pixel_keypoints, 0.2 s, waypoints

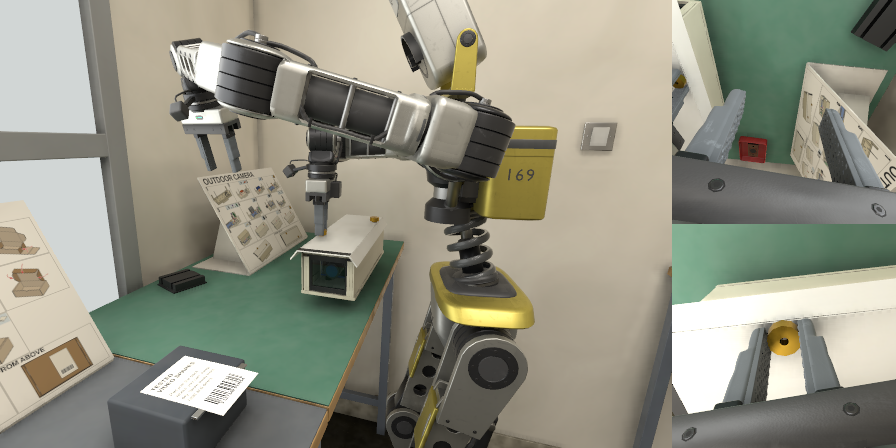R -35 11 834, -2 97 23, 18 -22 96, 23. L -240 -125 750, 12 86 49, -89 -12 43, 60. Base. Camera 368, 2 -97 -23

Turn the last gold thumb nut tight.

R485430499482509504486503495 L370325500 B500500500
